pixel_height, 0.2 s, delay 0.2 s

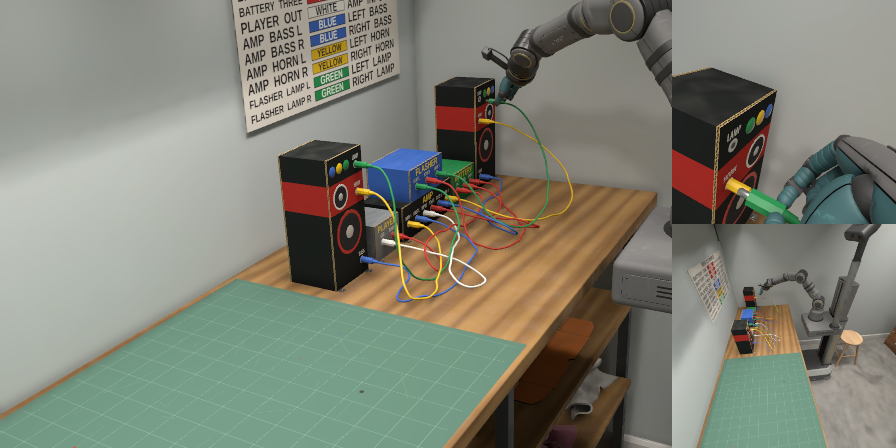R 347 438 1862, -45 85 29, 53 -1 85, 2, tips 16 28 90, 15 47 92, 5 38 53. Base. Camera 664, -3 35 93, 100 7 0

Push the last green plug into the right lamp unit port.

R494102219496510504498t500508497i501492496m500500500 B500500500
